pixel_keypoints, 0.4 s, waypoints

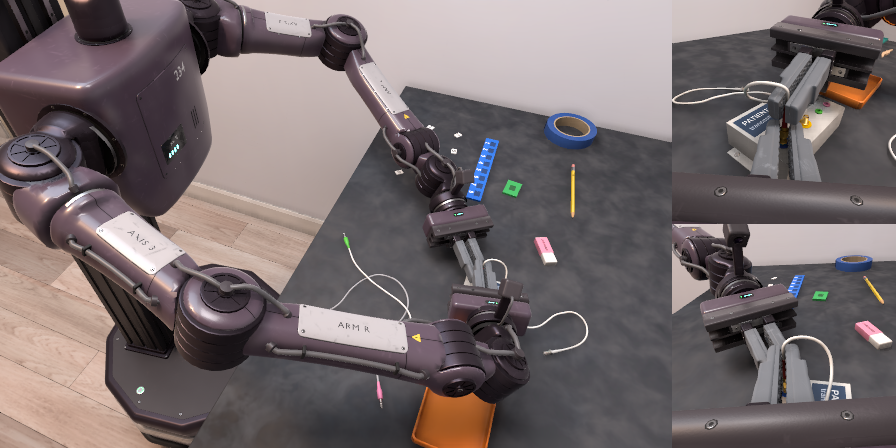R 243 75 796, 17 -56 81, 99 12 -12, 4. L 241 85 823, 23 84 -48, -97 17 -16, 8. Camera 706, 0 -68 -73

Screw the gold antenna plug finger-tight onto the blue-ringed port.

R652644500639565499651568500 L645486499635573504647575495
